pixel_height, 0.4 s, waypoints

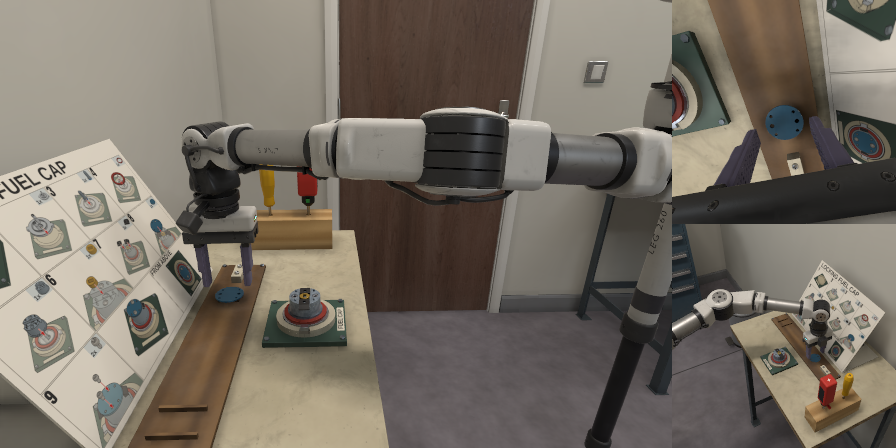R -186 336 605, 1 100 -1, -100 1 -1, 58. Camera 385, 0 37 93, 100 1 0

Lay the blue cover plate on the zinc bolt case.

R228288026500499501500
